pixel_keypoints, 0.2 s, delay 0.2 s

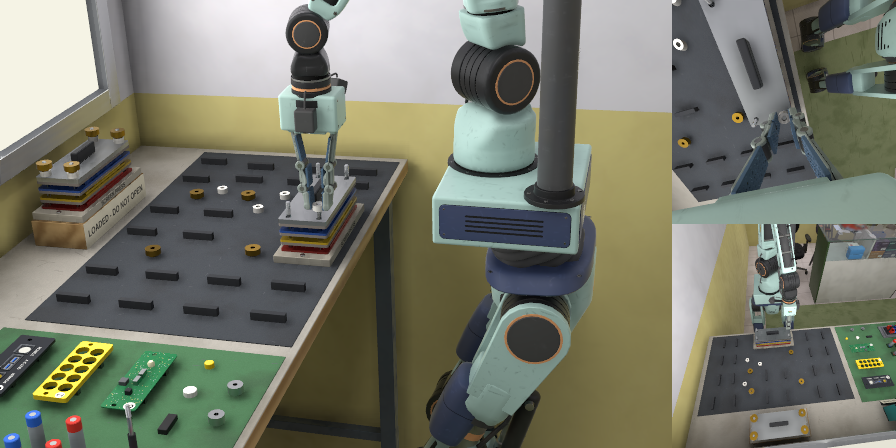R -30 -46 1709, 5 91 42, 96 7 -26, 18. Base. Camera 776, -5 -91 -41

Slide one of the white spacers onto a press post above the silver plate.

R478370504472471504491472505 B500500500
